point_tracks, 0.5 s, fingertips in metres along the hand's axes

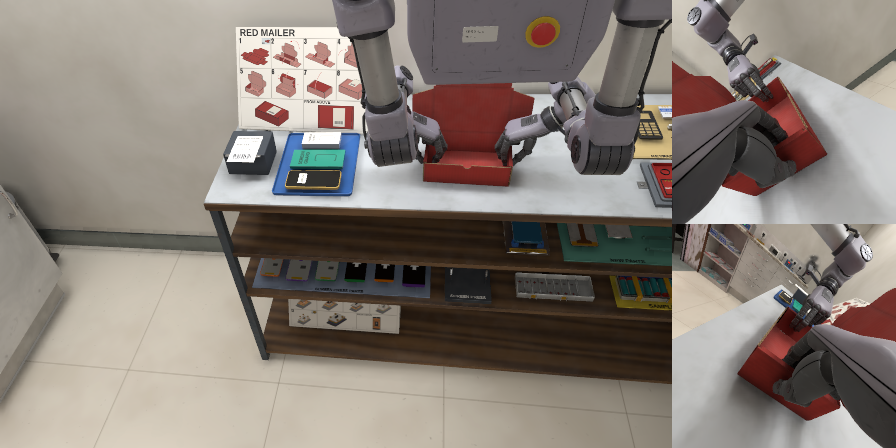R 455 -166 1435, -10 67 74, -98 -19 4, 3, tips 15 37 124, 21 55 125, 5 55 124, -12 43 55, -28 40 51. L 248 -175 1475, 21 70 68, -96 3 26, 17, tips 15 -32 124, 22 -64 125, 5 -64 124, -12 -41 58, -27 -38 54. Base. Camera 987, -9 -70 -71
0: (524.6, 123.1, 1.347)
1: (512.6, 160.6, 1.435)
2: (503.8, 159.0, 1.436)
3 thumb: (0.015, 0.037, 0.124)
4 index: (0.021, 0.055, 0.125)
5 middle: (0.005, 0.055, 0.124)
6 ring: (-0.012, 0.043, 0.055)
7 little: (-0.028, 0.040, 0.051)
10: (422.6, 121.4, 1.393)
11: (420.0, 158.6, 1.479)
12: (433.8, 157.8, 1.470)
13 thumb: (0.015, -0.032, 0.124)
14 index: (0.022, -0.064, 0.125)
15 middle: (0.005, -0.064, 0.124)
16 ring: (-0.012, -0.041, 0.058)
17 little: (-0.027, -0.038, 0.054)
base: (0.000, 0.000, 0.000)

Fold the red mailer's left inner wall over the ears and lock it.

0: (524.6, 124.3, 1.348)
1: (512.0, 161.7, 1.436)
2: (504.4, 160.3, 1.437)
3 thumb: (0.021, 0.074, 0.105)
4 index: (0.019, 0.029, 0.111)
5 middle: (0.005, 0.037, 0.112)
6 ring: (-0.012, 0.042, 0.056)
7 little: (-0.027, 0.040, 0.051)
10: (421.8, 122.1, 1.393)
11: (422.5, 159.1, 1.477)
12: (430.2, 158.6, 1.472)
13 thumb: (0.020, -0.072, 0.102)
14 index: (0.021, -0.045, 0.118)
15 middle: (0.005, -0.049, 0.117)
16 ring: (-0.012, -0.042, 0.056)
17 little: (-0.027, -0.040, 0.051)
